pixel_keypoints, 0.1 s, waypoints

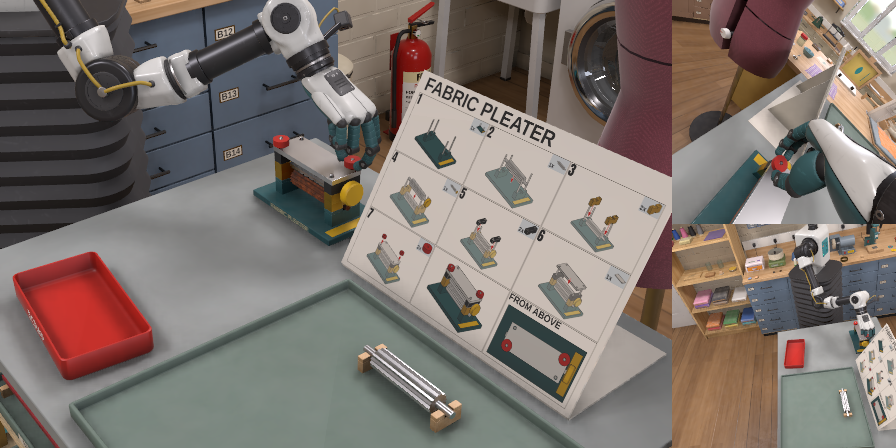R 24 -102 1451, 1 85 53, 77 33 -54, 20, tips 15 29 125, 24 65 126, 6 65 126, -10 40 66, -21 39 59. Base. Camera 786, 0 -85 -52

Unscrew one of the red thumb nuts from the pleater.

R515288501509395497521403503t501510497i499494498m500494498r500500498l500500500 B500500500
